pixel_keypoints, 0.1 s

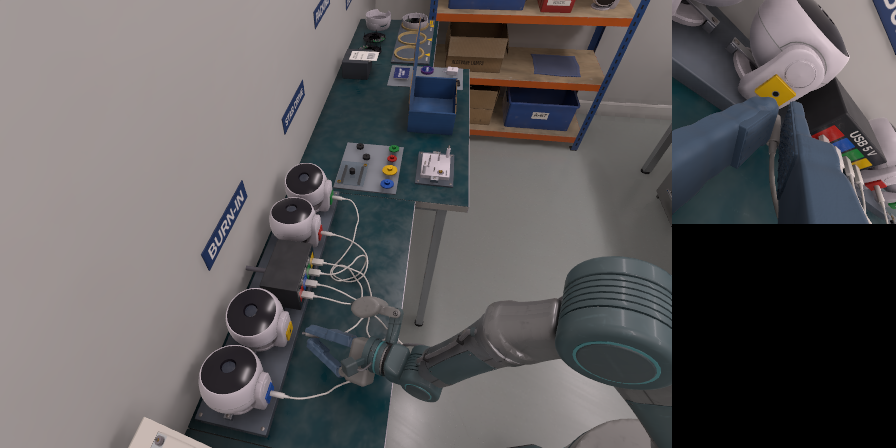R -49 234 855, -85 -15 50, 23 -97 9, 7. Base. Camera 866, -6 -66 -75

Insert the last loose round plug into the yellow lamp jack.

R525688502475669503477655502 B500500500
